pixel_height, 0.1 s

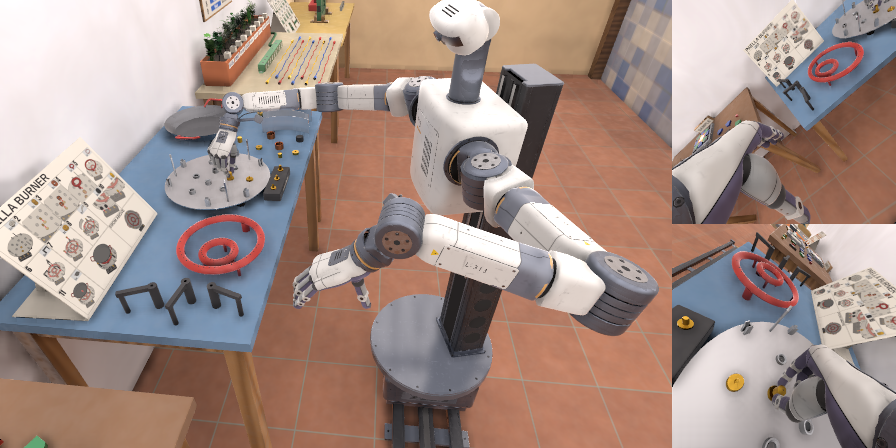R -364 766 1234, 0 100 0, -36 0 -93, 3, tips 14 34 124, 17 59 125, 6 45 69, -10 41 62, -22 40 56. L -7 597 526, 0 100 0, 98 0 -20, 96, tips 15 12 123, 21 -106 124, 4 -106 125, -13 -107 122, -28 -104 102. Base. Camera 819, 0 63 78, 100 1 0

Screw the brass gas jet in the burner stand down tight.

R229171054500500500504t502497499i498504500m500500499r500500500l500500500 L333297223 B500500500
